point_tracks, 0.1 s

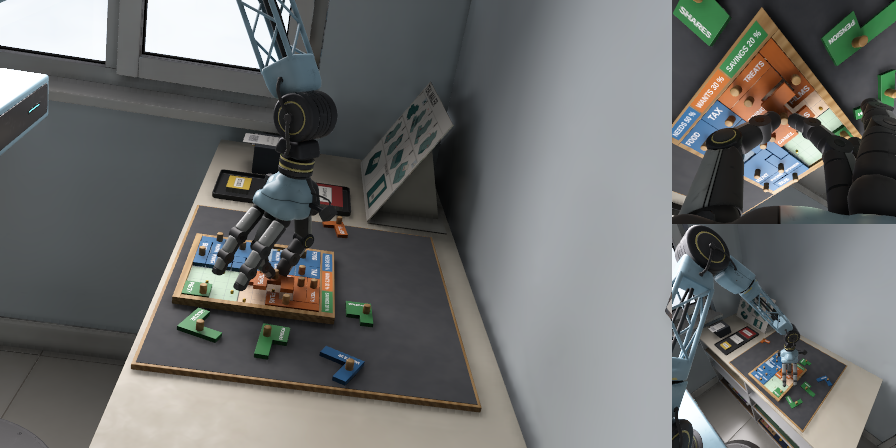R -105 74 1396, -20 92 35, -70 12 -71, 8, tips 0 -17 176, 30 106 171, 0 15 178, -30 106 170. Base. Camera 706, 15 -91 -39
0: (288.1, 202.0, 1.355)
1: (282.2, 262.9, 1.406)
2: (270.3, 265.4, 1.386)
3: (0.000, -0.017, 0.176)
4: (0.030, 0.106, 0.171)
5: (0.000, 0.015, 0.178)
6: (-0.030, 0.106, 0.170)
base: (0.000, 0.000, 0.000)

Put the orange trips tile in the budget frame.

0: (288.0, 203.2, 1.355)
1: (280.3, 264.4, 1.404)
2: (272.0, 266.2, 1.390)
3: (0.000, -0.012, 0.174)
5: (0.000, 0.008, 0.176)
